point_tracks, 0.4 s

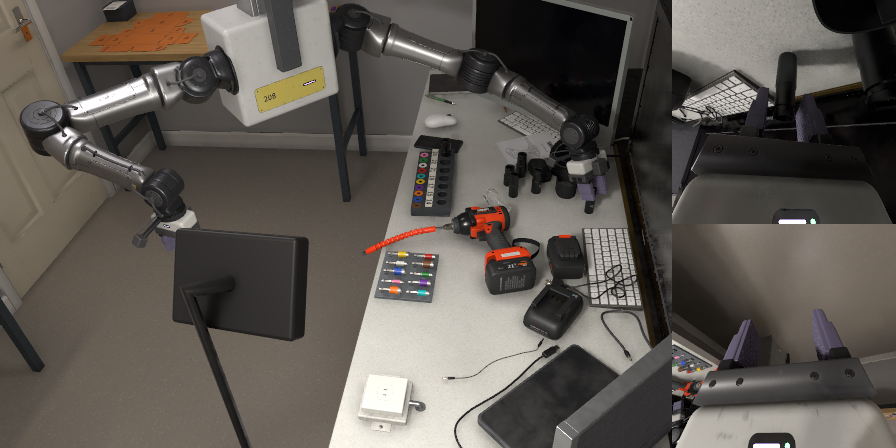R -368 55 1485, 12 77 62, -89 -20 42, 64. L 682 -84 1622, 34 90 29, 83 -43 37, 36. Base. Camera 1091, -12 -77 -62
0: (168.8, 206.6, 1.411)
1: (196.9, 249.5, 1.468)
2: (169.7, 242.2, 1.503)
10: (583.2, 149.1, 1.587)
11: (600.2, 187.1, 1.632)
12: (586.0, 195.8, 1.611)
base: (0.000, 0.000, 0.000)

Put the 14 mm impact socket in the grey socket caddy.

10: (583.1, 149.1, 1.587)
11: (596.8, 189.1, 1.627)
12: (589.4, 193.7, 1.616)
